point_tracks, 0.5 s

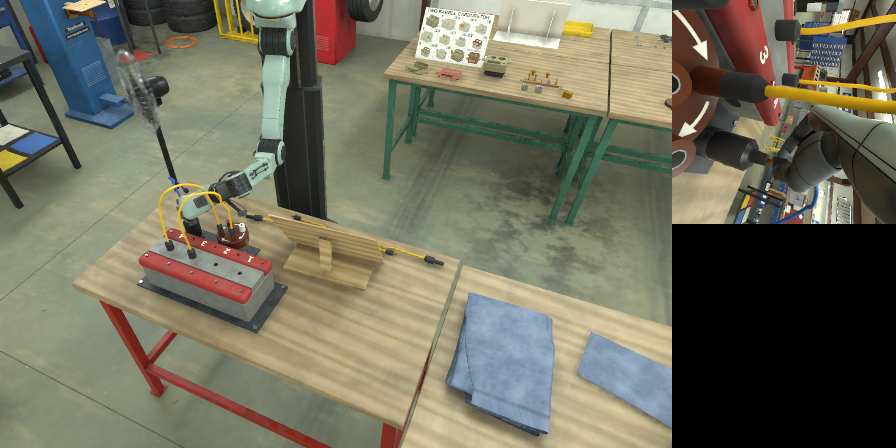R -518 -53 1585, -55 -2 84, -74 48 -48, 3, tips 20 41 148, 22 71 150, 8 55 75, -14 52 67. Base. Camera 1186, -2 -74 -67
0: (196.3, 207.6, 1.484)
1: (189.0, 206.4, 1.590)
2: (183.1, 209.4, 1.579)
3: (0.020, 0.041, 0.148)
4: (0.022, 0.071, 0.150)
5: (0.008, 0.055, 0.075)
6: (-0.014, 0.052, 0.067)
base: (0.000, 0.000, 0.000)

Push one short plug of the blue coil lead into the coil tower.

0: (201.1, 203.3, 1.493)
1: (188.1, 205.4, 1.588)
2: (183.6, 208.6, 1.577)
3: (0.024, 0.067, 0.138)
4: (0.026, 0.044, 0.138)
